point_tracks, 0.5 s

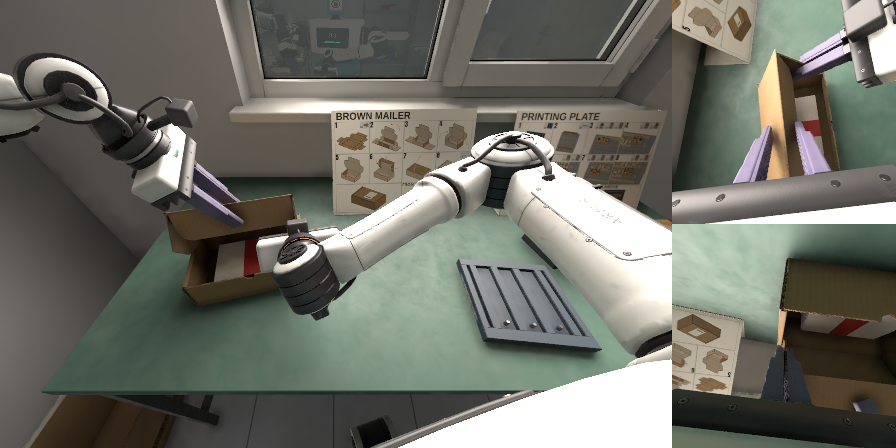R -86 11 506, -20 -20 96, -97 15 -18, 3. L -203 -23 454, 32 46 83, 27 79 -54, 36. Base. Head -16 44. Camera 1209, 0 -72 -69
0: (299.1, 243.1, 0.391)
1: (301.4, 227.2, 0.508)
2: (291.1, 228.8, 0.504)
10: (180.1, 172.9, 0.354)
11: (233.4, 222.7, 0.439)
12: (232.7, 201.3, 0.469)
base: (0.000, 0.000, 0.000)
head: (-0.277, 0.768)

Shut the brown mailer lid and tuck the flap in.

0: (303.9, 262.5, 0.366)
1: (308.5, 241.4, 0.485)
2: (289.5, 244.6, 0.477)
10: (181.8, 183.3, 0.356)
11: (234.5, 229.6, 0.443)
12: (233.5, 208.0, 0.471)
head: (-0.274, 0.768)
